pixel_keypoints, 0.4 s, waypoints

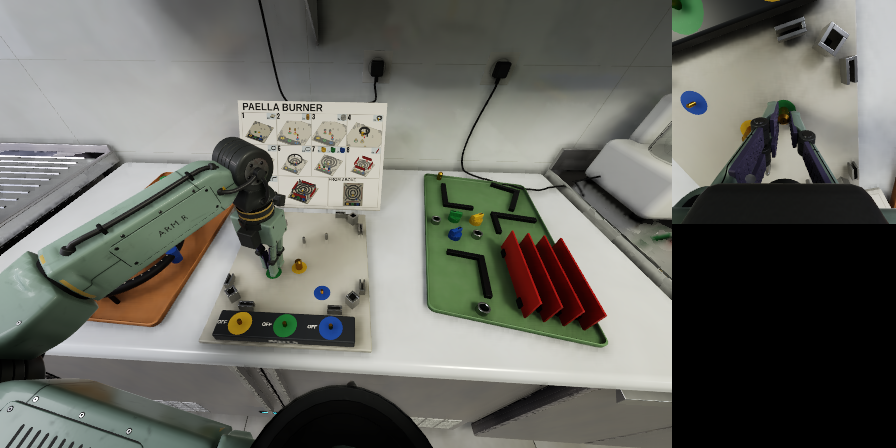R -144 87 552, 0 73 68, -94 -23 24, 13. Base. Head 3 43. Camera 489, 0 -73 -68

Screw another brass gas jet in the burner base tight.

R424497497444559495427552499 B499500500 E501500
